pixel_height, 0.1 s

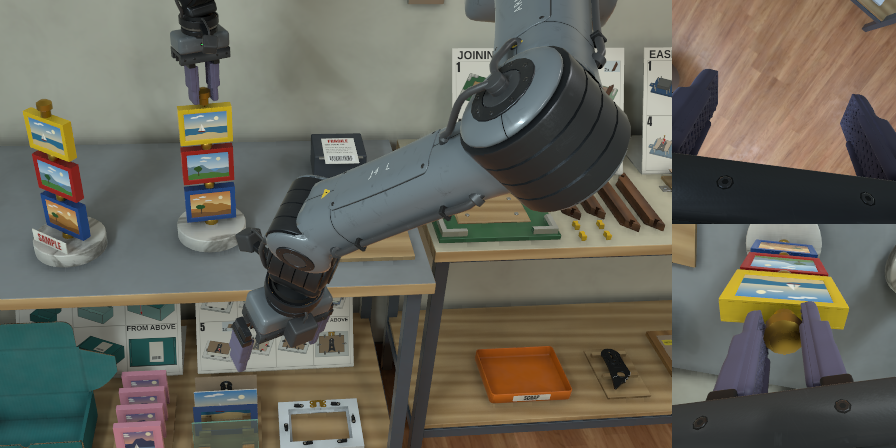R -222 635 1321, 0 100 0, -86 0 -51, 27. L -52 710 741, -18 94 29, 85 0 52, 94. Base. Camera 953, 2 57 82, 100 -4 0

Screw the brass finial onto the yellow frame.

R202093317500500500473 L274343243 B500500500
